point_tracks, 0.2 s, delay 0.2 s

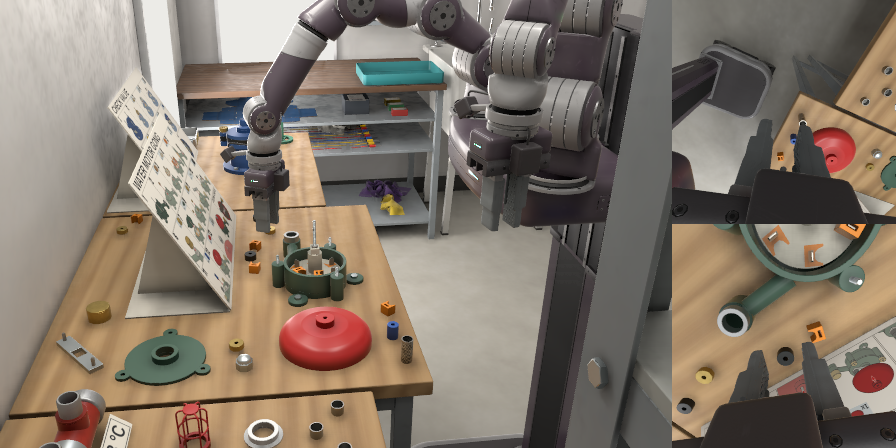R -140 -5 1380, 0 90 43, -32 41 -86, 34. L 223 -9 911, -1 90 43, -94 15 -32, 23. Base. Camera 1545, -1 -90 -43
0: (263.7, 165.6, 1.328)
1: (271.7, 215.4, 1.403)
2: (261.1, 226.1, 1.357)
10: (510.7, 131.1, 0.859)
11: (486.3, 218.9, 0.904)
12: (513.7, 214.2, 0.918)
base: (0.000, 0.000, 0.000)

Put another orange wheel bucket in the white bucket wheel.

0: (244.7, 186.1, 1.308)
1: (251.3, 235.8, 1.383)
2: (244.4, 247.6, 1.335)
10: (510.5, 131.3, 0.859)
11: (486.2, 219.1, 0.904)
12: (513.6, 214.4, 0.918)
